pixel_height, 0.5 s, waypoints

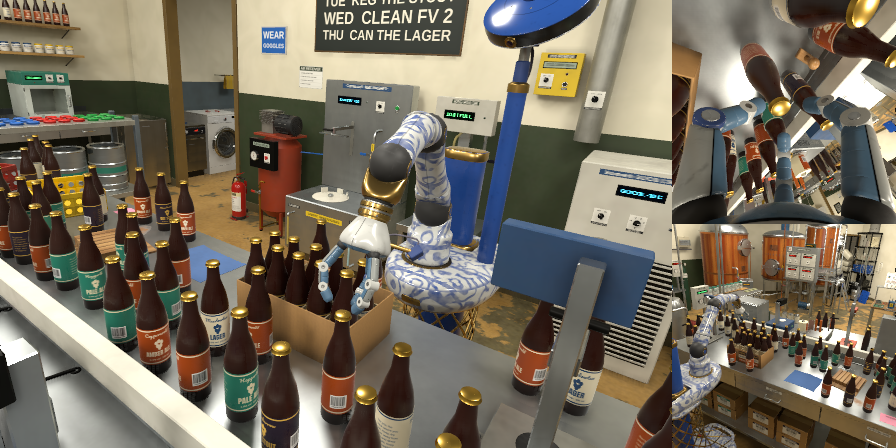R 41 380 653, -25 91 -34, -53 -42 -74, 50, tips 0 -32 147, 29 16 147, -29 17 146. Base. Camera 632, 2 34 94, 100 -5 0

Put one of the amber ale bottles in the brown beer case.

R345319212500500500483t500510500i492495500m507496500 B500500500
